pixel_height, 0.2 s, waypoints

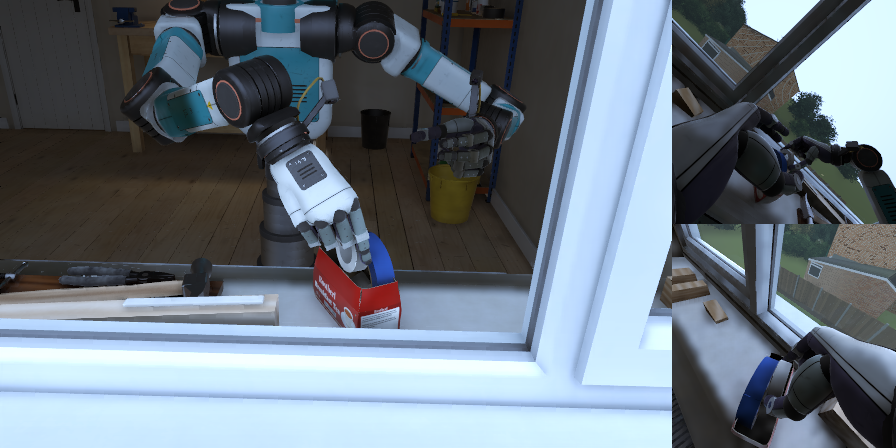R 28 302 608, 34 90 27, 43 10 -90, 28, tips 15 12 122, 15 77 123, 7 33 70, -8 28 64, -17 31 57. L 146 217 768, -90 0 -44, -44 0 90, 55, tips 15 -13 122, 24 -83 123, 6 -82 123, -9 -31 78, -19 -32 70. Camera 419, 1 41 91, 100 -2 0

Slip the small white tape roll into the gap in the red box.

R352256096500500500484t501515498i502482498m500500500r500500498l501500501 L431142202500500500500t500500500i500500500m500501500r500500499l501500500
